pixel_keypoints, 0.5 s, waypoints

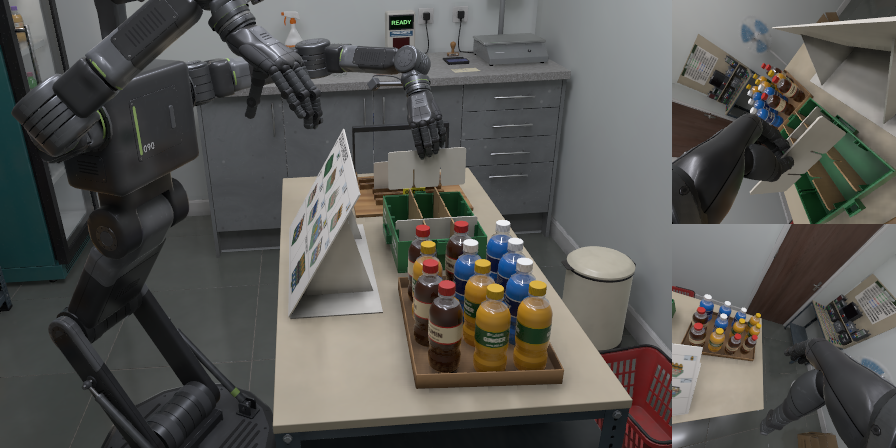R -83 -171 1005, 4 90 43, 90 15 -41, 96, tips 15 -12 123, 21 106 124, 4 106 125, -13 107 122, -28 104 102. L 210 -172 1544, 24 90 37, 6 -40 92, 0, tips 16 -41 124, 21 -54 126, 4 -53 125, -12 -51 122, -28 -51 109. Base. Camera 731, -4 -90 -43

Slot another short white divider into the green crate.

R440218499415331499479340499 L582339467591411468591414468t501486495i499509497m500503499r500502499l500499500 B500500500
